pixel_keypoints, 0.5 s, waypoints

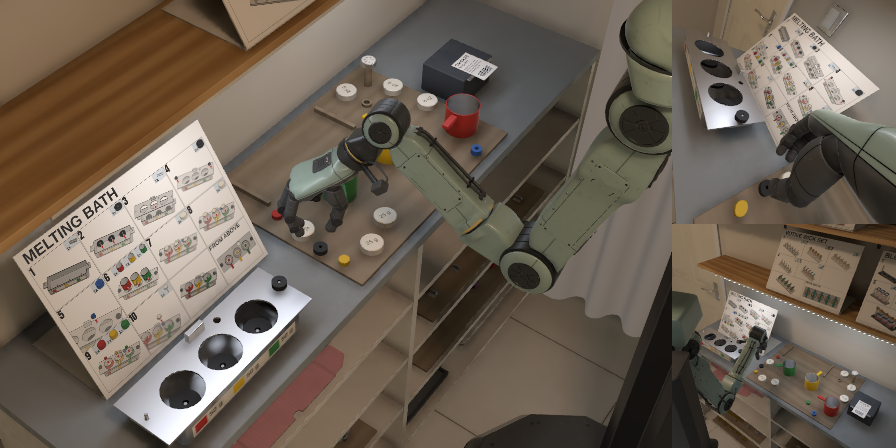R -39 1 1821, 0 69 73, -100 -1 0, 38, tips 19 28 148, 31 84 150, 8 85 150, -14 48 80. Base. Camera 1422, 0 -69 -72

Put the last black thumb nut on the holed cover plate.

R482423508497491509469494506t500500500i500500500m500500500r500500500 B500500500
